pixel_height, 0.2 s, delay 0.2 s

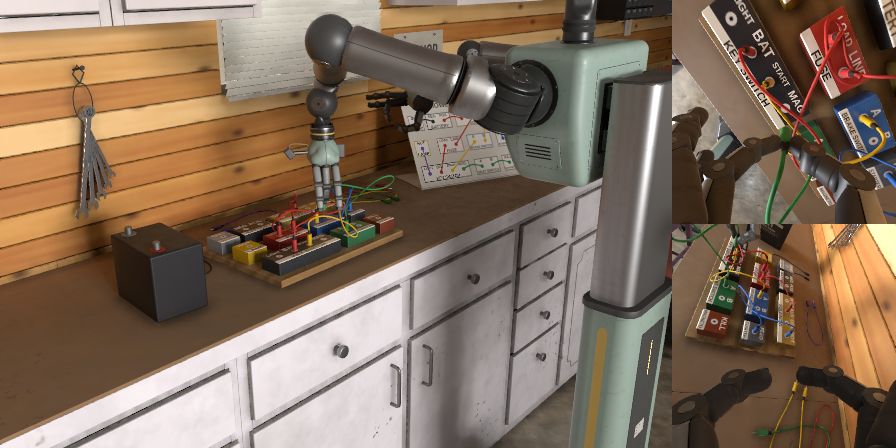R 153 380 1921, -73 59 -34, -66 -52 54, 21, tips 0 -20 129, 23 102 129, 0 18 130, -23 103 129. L -41 493 1594, -1 100 -5, -20 5 98, 5, tips 0 13 143, 23 -78 145, 0 -10 145, -23 -78 145. Base. Camera 658, -1 33 94, 100 2 0

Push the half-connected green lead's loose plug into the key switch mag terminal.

R391124278500500500499t500500500i500500500m500500500r500500500 L322214120499498498495t500479489i500500500m500530481 B500500500
